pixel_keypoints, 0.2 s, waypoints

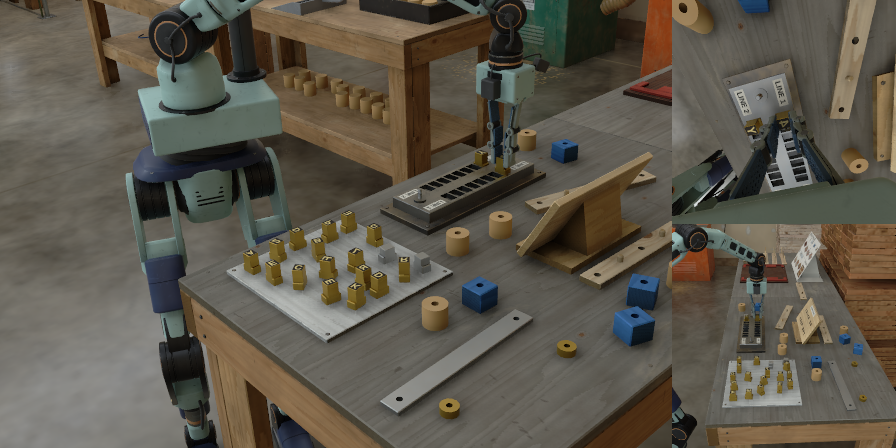R 330 -138 1571, 7 88 47, 63 32 -71, 19. Base. Camera 704, -7 -88 -47

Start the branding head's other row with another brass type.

R666311501658394499671401503 B500500500
